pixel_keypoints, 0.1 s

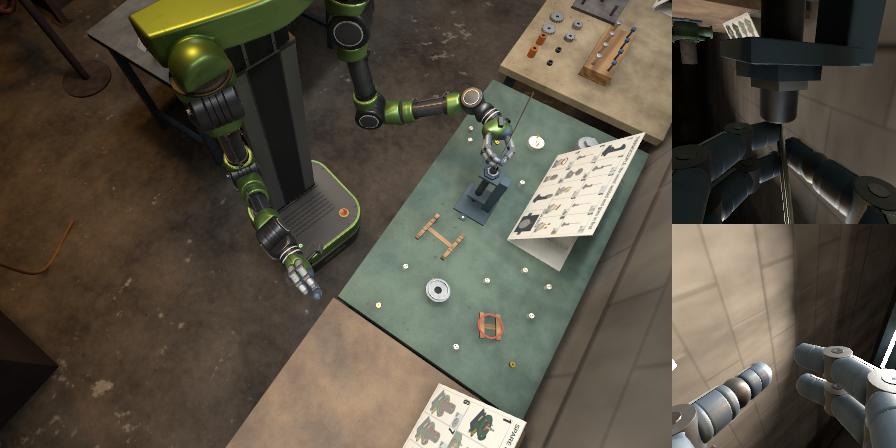R -57 157 949, 34 38 -86, -55 -66 -51, 15, tips 0 -17 145, 12 15 147, -12 15 147. L 494 -190 1213, -10 92 -39, 99 7 -9, 0, tips 0 6 145, 12 -11 146, -12 -5 146. Base. Camera 2042, -2 -40 -92

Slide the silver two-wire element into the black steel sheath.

R485546477514572479506553477t500500500i500500500m500500500 L659357501664406501658406501t500494497i500512496m500503499 B500500500
